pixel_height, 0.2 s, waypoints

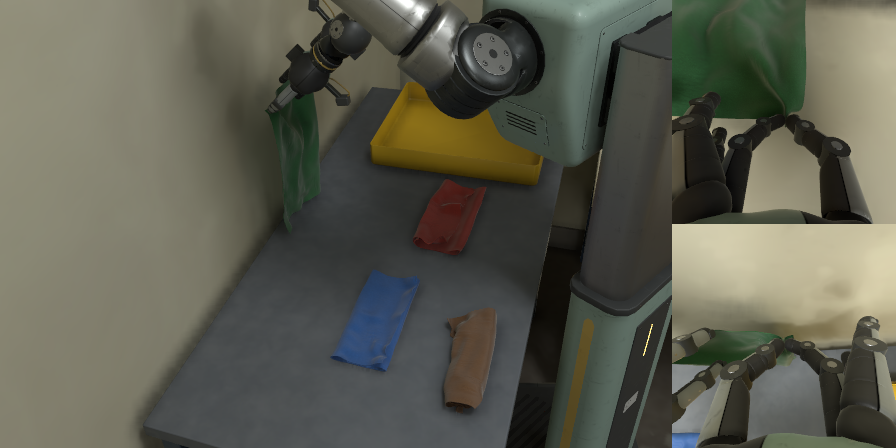R -110 661 1420, -68 69 25, 34 0 94, 0, tips 0 -8 146, 23 87 141, 0 8 147, -23 78 145. L -167 662 1265, -67 70 26, -35 1 -94, 0, tips 0 11 146, 23 -77 145, 0 -6 148, -23 -78 145. Base. Camera 998, -4 61 79, 100 7 0

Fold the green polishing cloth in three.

R315074322498500496500t500519491i500502499m500473485r500500500 L286110320498500496500t500480490i500500500m500529483r500500500 B500500500
